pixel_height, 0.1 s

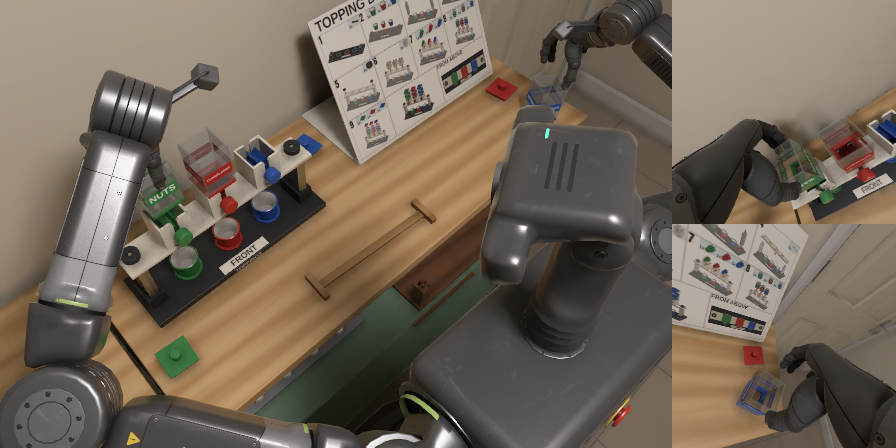R 440 775 904, 0 100 -1, -21 1 98, 66, tips 15 6 124, 24 87 125, 7 87 125, -10 40 66, -21 39 59. L -273 615 518, 1 100 1, 68 0 -74, 49, tips 15 -13 125, 24 -77 126, 6 -77 126, -10 -43 56, -22 -42 51. Base. Camera 905, -1 83 56, 100 1 0

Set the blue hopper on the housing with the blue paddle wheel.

R556069130500500500501t500500500i500499500m500500500r500500500l500500499 L146171281500500500486t502478497i499510499m500511497r500500500l500500500 B500500500
